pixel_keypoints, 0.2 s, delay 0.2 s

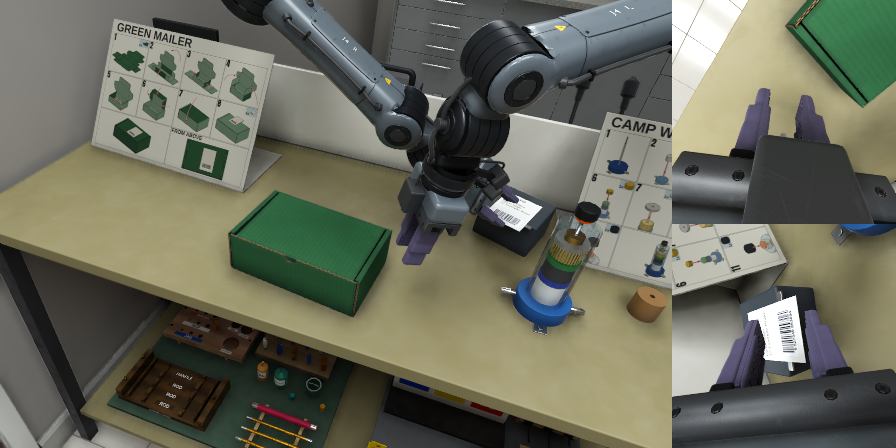R 309 -28 870, 73 45 52, -52 86 -1, 40. L 110 35 690, -24 72 65, -14 -69 71, 28. Base. Camera 599, 8 -79 -61

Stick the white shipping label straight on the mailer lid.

R627439531 L604440500569517500577551500
